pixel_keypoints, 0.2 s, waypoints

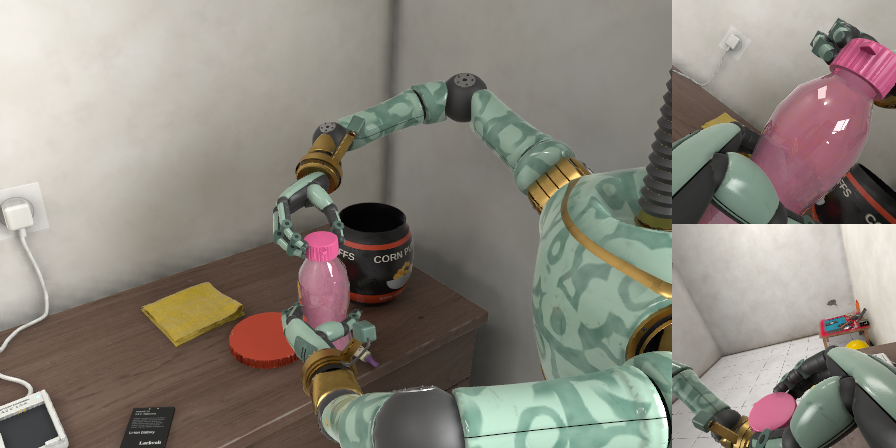R -23 22 768, 39 75 -53, -90 20 -39, 35, tips 13 12 104, 17 60 105, 4 60 105. L -9 115 836, 40 -34 85, 91 19 -36, 63, tips 13 -2 105, 17 -80 107, 4 -76 105. Camera 599, 0 -89 -46

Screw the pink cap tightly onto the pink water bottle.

R447423500495519496465530504t503531492i500481494m500489497 L451693500523637499464613501t500502500i500492498m500505500
